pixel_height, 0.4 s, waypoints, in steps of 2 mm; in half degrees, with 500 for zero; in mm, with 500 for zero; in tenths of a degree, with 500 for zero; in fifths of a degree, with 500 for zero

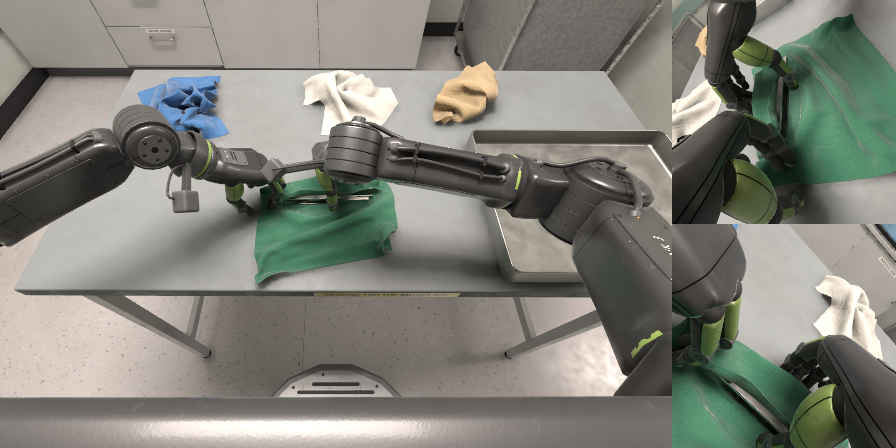R -16 490 384, 0 100 0, -22 0 98, 63, tips 15 8 124, 21 86 125, 4 85 126, -13 86 122, -28 88 109. L -138 489 344, 1 100 0, -91 1 -42, 29, tips 15 -25 124, 24 -70 126, 6 -69 125, -10 -40 66, -22 -40 58. Base. Head 0 58. Camera 1326, 0 85 53, 100 0 0

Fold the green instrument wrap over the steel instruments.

R326185421500500500501t500500500i500500500m500500500r500500500l500500500 L259204420500500500499t500500500i500501500m500499500l501501502 B500500500
